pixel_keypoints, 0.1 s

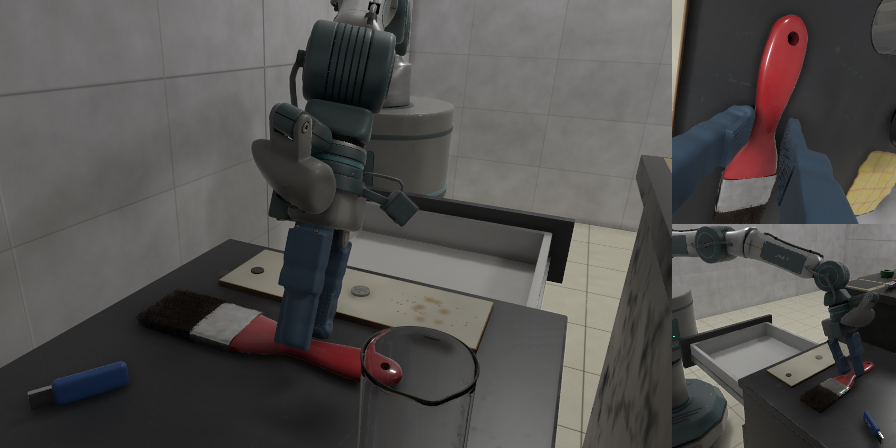R -36 99 469, -19 98 -2, -35 -9 -93, 29. Camera 293, 3 -93 -36

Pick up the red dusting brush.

R484477504470664504448673505
